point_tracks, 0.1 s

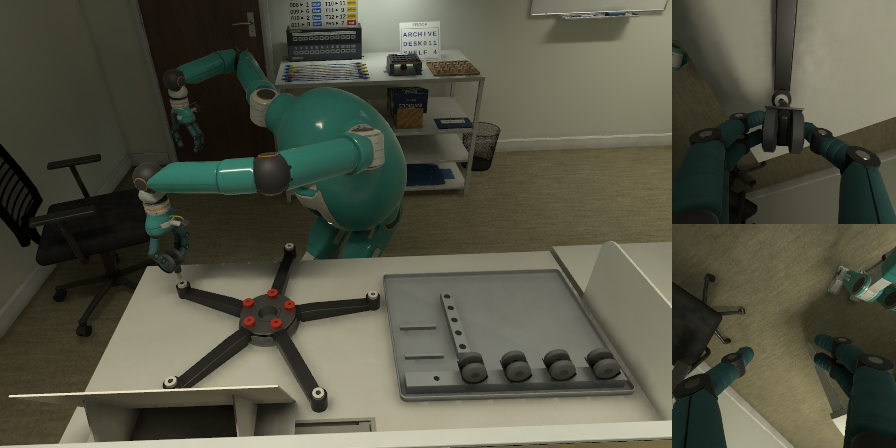R -533 -286 1651, 3 83 56, 88 25 -40, 67, tips 0 -43 145, 12 41 147, -12 42 147. L -433 86 1198, 2 83 56, -41 52 -75, 36, tips 0 26 144, 12 -27 147, -12 -27 146. Base. Camera 872, -3 -82 -56
0: (181.0, 112.3, 1.584)
1: (179.2, 142.1, 1.669)
2: (197.3, 146.3, 1.634)
3: (0.000, -0.043, 0.145)
4: (0.012, 0.041, 0.147)
5: (-0.012, 0.042, 0.147)
10: (159.8, 217.5, 1.131)
11: (163.2, 261.7, 1.177)
12: (177.7, 249.5, 1.219)
13: (0.000, 0.026, 0.144)
14: (0.012, -0.027, 0.147)
15: (-0.012, -0.027, 0.146)
base: (0.000, 0.000, 0.000)

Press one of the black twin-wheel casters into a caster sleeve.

0: (181.1, 112.2, 1.584)
1: (179.3, 142.0, 1.669)
2: (197.4, 146.2, 1.634)
4: (0.012, 0.042, 0.147)
10: (160.1, 219.3, 1.135)
11: (165.7, 261.6, 1.188)
12: (176.4, 252.5, 1.218)
13: (0.000, -0.011, 0.126)
14: (0.012, 0.005, 0.134)
15: (-0.012, 0.005, 0.133)
